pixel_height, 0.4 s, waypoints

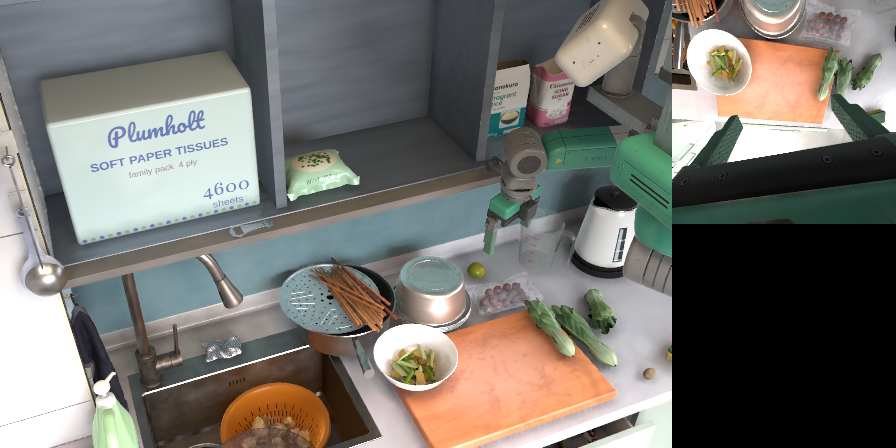R 356 974 1249, 1 99 13, 75 -9 65, 110. Camera 1387, 0 60 80, 100 1 0

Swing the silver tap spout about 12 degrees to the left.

R501270312
